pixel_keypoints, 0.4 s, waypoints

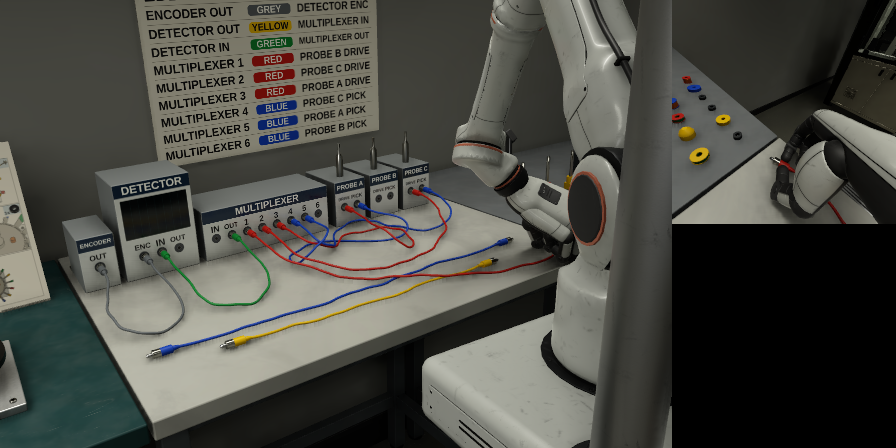R 445 56 1215, 26 73 63, 84 15 -52, 0, tips 25 50 153, 27 79 156, 9 62 98, -14 57 87, -30 57 79. Base. Camera 482, -4 -94 -34

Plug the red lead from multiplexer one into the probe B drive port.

R722468498719536498729539498t500507498i500493498m500500493r500502494l500502495 B500500500
